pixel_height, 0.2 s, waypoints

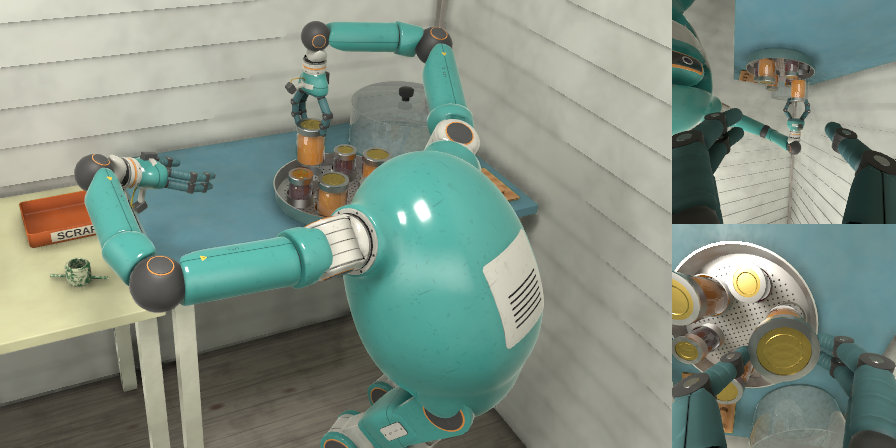R -19 874 1783, -1 100 1, -66 -1 75, 69, tips 0 -44 145, 12 42 147, -12 42 147. L -267 808 1398, 63 35 70, -74 0 67, 91, tips 0 55 146, 12 -53 147, -12 -53 147. Base. Camera 1058, 3 55 83, 100 -5 0

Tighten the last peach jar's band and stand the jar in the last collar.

R309135145500500500486t500537490i500469494m500470494 L189171250500500500501t500500500i500500500m500500500
